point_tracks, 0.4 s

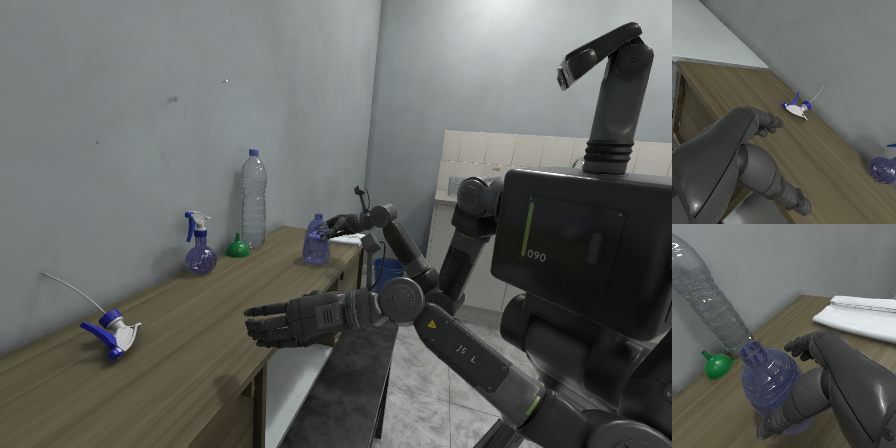R -50 34 1071, -86 51 -5, -20 -25 95, 96, tips 15 -12 123, 21 106 124, 4 106 125, -13 107 122, -28 104 102. L -101 150 585, -64 15 75, 74 -11 66, 96, tips 15 12 123, 21 -106 124, 4 -106 125, -13 -107 122, -28 -104 102. Camera 385, 7 -97 -24
0: (350.8, 214.8, 1.077)
1: (322.9, 238.5, 1.016)
2: (317.3, 228.7, 1.126)
3: (0.015, -0.012, 0.123)
4: (0.021, 0.106, 0.124)
5: (0.004, 0.106, 0.125)
6: (-0.013, 0.107, 0.122)
7: (-0.028, 0.104, 0.102)
10: (319.8, 308.8, 0.495)
11: (305.1, 297.3, 0.624)
12: (250.1, 315.2, 0.547)
13: (0.015, 0.012, 0.123)
14: (0.021, -0.106, 0.124)
15: (0.004, -0.106, 0.125)
16: (-0.013, -0.107, 0.122)
17: (-0.028, -0.104, 0.102)

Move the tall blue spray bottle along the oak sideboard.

0: (344.5, 218.9, 1.075)
1: (316.1, 242.7, 1.014)
2: (311.2, 232.5, 1.124)
10: (319.9, 308.8, 0.496)
11: (305.2, 297.3, 0.624)
12: (250.2, 315.2, 0.547)
